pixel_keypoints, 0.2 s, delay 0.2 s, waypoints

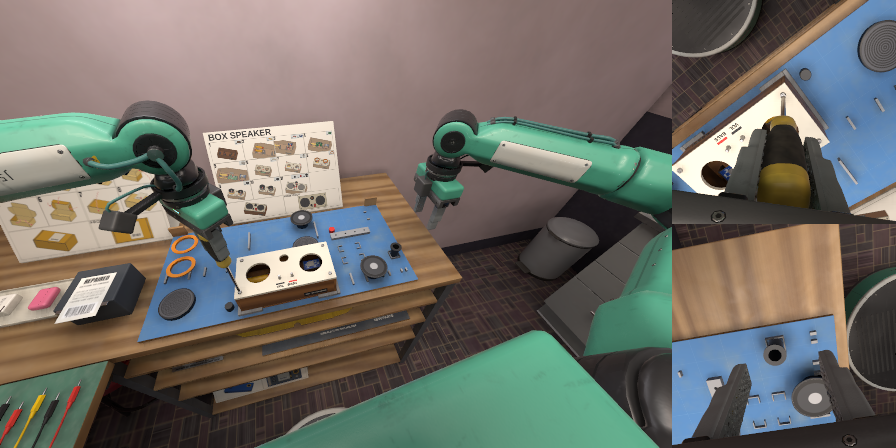R 223 -20 588, -1 72 70, 24 68 -70, 55. L -223 44 435, -1 72 69, -84 -38 39, 29. Base. Camera 574, 0 -72 -70

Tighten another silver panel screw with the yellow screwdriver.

R602425498580472499595502499 L349451484372532464384531512 B500500500
